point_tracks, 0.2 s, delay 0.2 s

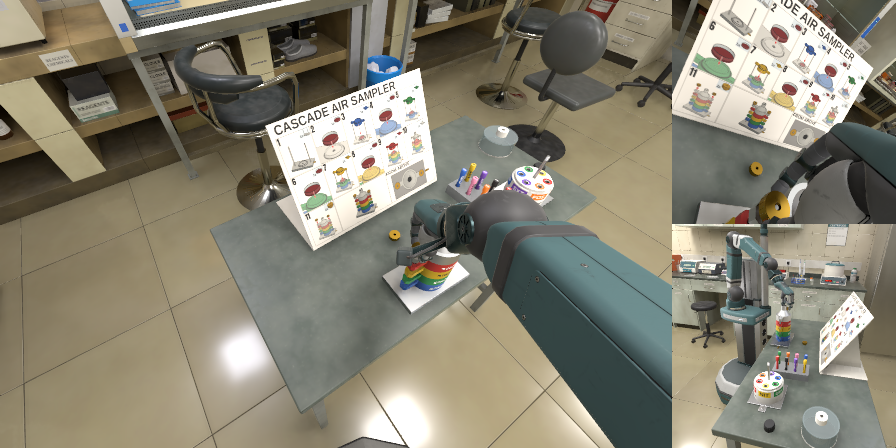R 146 42 534, 0 61 79, -2 -79 61, 9, tips 11 30 124, 19 64 125, 7 44 70. Base. Head 70 52. Camera 1422, 0 -62 -79
0: (436.4, 200.8, 0.440)
1: (420.0, 254.2, 0.525)
2: (416.8, 240.1, 0.543)
3: (0.011, 0.030, 0.124)
4: (0.019, 0.064, 0.125)
5: (0.007, 0.044, 0.070)
base: (0.000, 0.000, 0.000)
head: (1.221, 0.907)

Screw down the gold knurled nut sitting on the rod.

0: (436.5, 201.0, 0.440)
1: (420.3, 256.3, 0.523)
2: (416.3, 238.6, 0.545)
3: (0.014, 0.025, 0.123)
4: (0.016, 0.070, 0.125)
5: (0.007, 0.044, 0.069)
